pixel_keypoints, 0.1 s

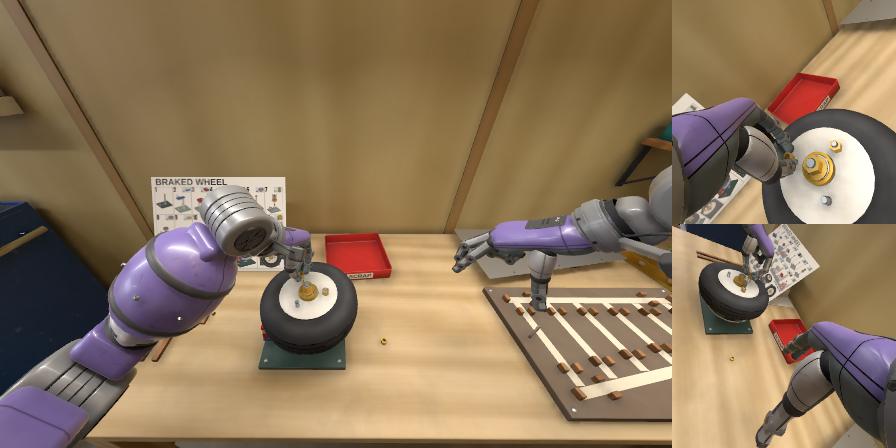R 266 97 372, 0 82 57, -71 -40 58, 96, tips 15 -12 123, 23 106 124, 6 106 125, -10 40 66. L -78 103 473, 0 83 56, -33 53 -78, 6, tips 16 -38 123, 24 -61 125, 6 -57 125, -10 -43 55. Base. Head 0 34. Camera 1360, 0 -83 -56

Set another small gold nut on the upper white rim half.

R693497500t500500500i500500500m501500500r500500500 L457505506461579511464569500t501494498i500503499m500501499r500501501 B500500500
